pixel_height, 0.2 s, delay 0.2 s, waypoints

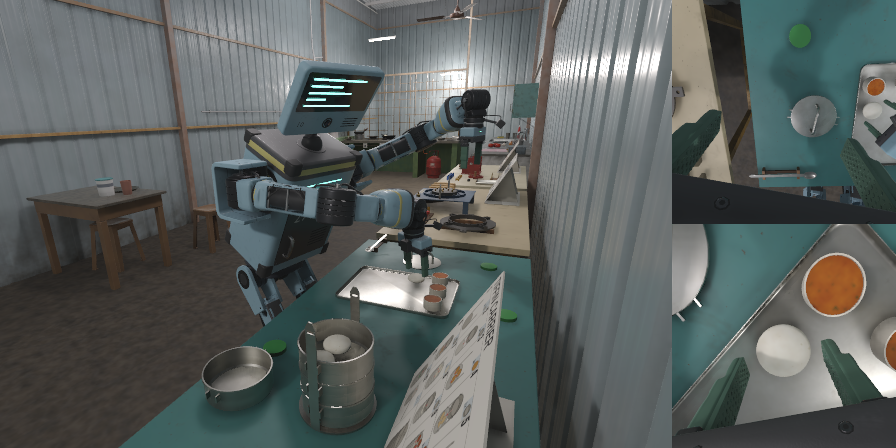R 250 485 1113, 12 99 7, 50 0 -87, 67. L 466 169 1295, 0 100 1, -65 0 -76, 110. Base. Camera 534, -1 28 96, 100 3 0

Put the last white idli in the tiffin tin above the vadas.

R416274028500500500501 L470162365499500500500 B500500500
